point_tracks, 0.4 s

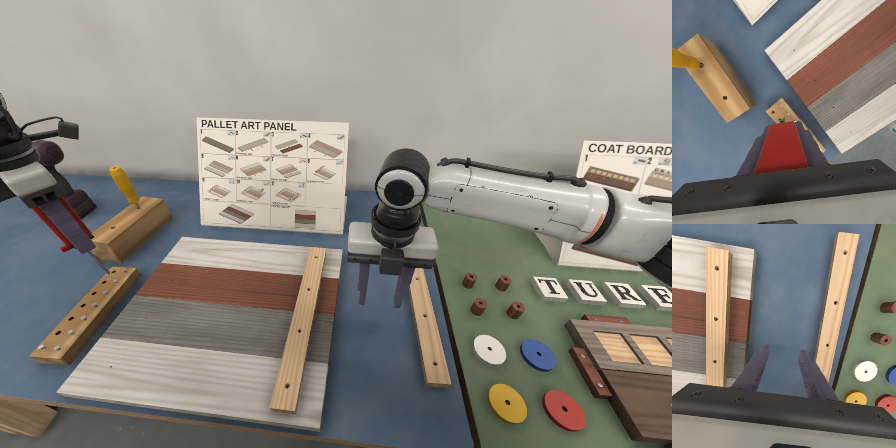R 83 140 507, -1 76 65, 99 7 -8, 54. L -501 31 524, 0 76 65, 81 38 -45, 42. Base. Head 0 40. Camera 516, 0 -77 -64
0: (387.4, 253.3, 0.429)
1: (359.3, 295.0, 0.510)
2: (398.9, 298.7, 0.504)
10: (34.3, 186.7, 0.446)
11: (84.9, 245.6, 0.510)
12: (72.7, 232.6, 0.537)
base: (0.000, 0.000, 0.000)
head: (-0.001, 0.699)

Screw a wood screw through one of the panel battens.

0: (442.3, 250.4, 0.427)
1: (405.8, 293.2, 0.507)
2: (446.3, 296.9, 0.501)
10: (33.7, 185.9, 0.445)
11: (83.4, 243.9, 0.511)
12: (73.2, 233.0, 0.534)
head: (-0.002, 0.699)
